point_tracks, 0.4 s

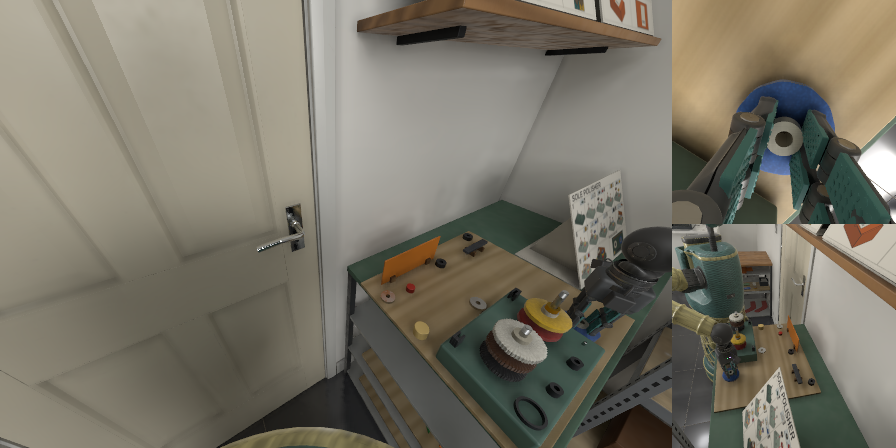R 618 239 559, 0 83 56, 79 34 -51, 23. Camera 562, 0 -83 -56
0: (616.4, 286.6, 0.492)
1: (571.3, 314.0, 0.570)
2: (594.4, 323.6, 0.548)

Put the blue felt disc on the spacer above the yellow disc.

0: (633.4, 262.0, 0.444)
1: (588.0, 298.0, 0.516)
2: (600.2, 302.6, 0.506)
